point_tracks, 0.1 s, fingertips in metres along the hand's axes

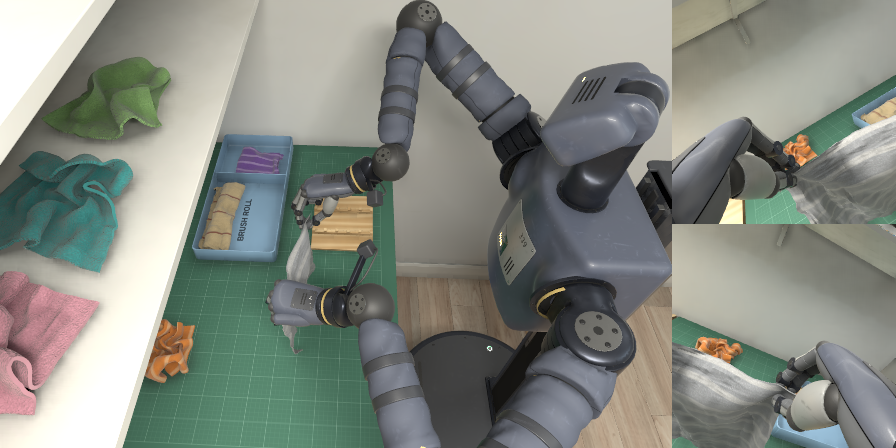R -60 -2 1008, -34 73 60, -94 -32 -14, 0, tips 16 43 123, 23 55 124, 6 54 124, -10 43 56, -22 42 51. L -93 149 887, -26 35 90, 94 32 15, 0, tips 15 -41 126, 26 -48 125, 6 -50 127, -10 -43 56, -22 -42 51. Base. Camera 1840, 0 -63 -78
0: (325.1, 177.8, 0.936)
1: (310.9, 223.7, 1.009)
2: (302.0, 220.7, 1.006)
3 thumb: (0.016, 0.043, 0.123)
4 index: (0.023, 0.055, 0.124)
5 middle: (0.006, 0.054, 0.124)
6 ring: (-0.010, 0.043, 0.056)
7 little: (-0.022, 0.042, 0.051)
10: (297.2, 288.0, 0.779)
11: (290.0, 304.5, 0.888)
12: (279.8, 301.3, 0.885)
13 thumb: (0.015, -0.041, 0.126)
14 index: (0.026, -0.048, 0.125)
15 middle: (0.006, -0.050, 0.127)
16 ring: (-0.010, -0.043, 0.056)
17 little: (-0.022, -0.042, 0.051)
base: (0.000, 0.000, 0.000)

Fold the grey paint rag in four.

0: (331.9, 180.8, 0.938)
1: (317.5, 226.4, 1.011)
2: (308.6, 223.3, 1.009)
3 thumb: (0.016, 0.050, 0.120)
4 index: (0.022, 0.052, 0.123)
5 middle: (0.006, 0.051, 0.122)
7 little: (-0.021, 0.041, 0.051)
10: (302.4, 291.1, 0.780)
11: (295.5, 307.0, 0.889)
12: (285.3, 303.8, 0.887)
13 thumb: (0.016, -0.059, 0.119)
14 index: (0.022, -0.041, 0.122)
15 middle: (0.005, -0.040, 0.121)
17 little: (-0.021, -0.041, 0.052)
